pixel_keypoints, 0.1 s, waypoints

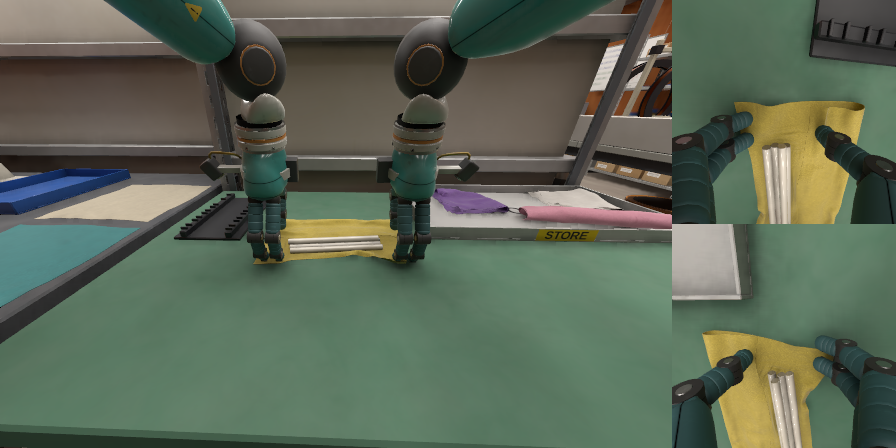R 104 21 389, 3 80 59, 0 59 -80, 60, tips 0 -40 145, 12 38 147, -12 37 146. L -97 20 391, -4 81 59, 0 -59 81, 61, tips 0 40 145, 12 -38 147, -12 -38 146. Base. Head 0 26. Camera 212, 0 -90 -44

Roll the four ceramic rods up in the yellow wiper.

R579426425561509448575567421t500501500i500502500m500510501 L423427422440508450427566424t500500500i500497500m500491500 B500499500 E498503
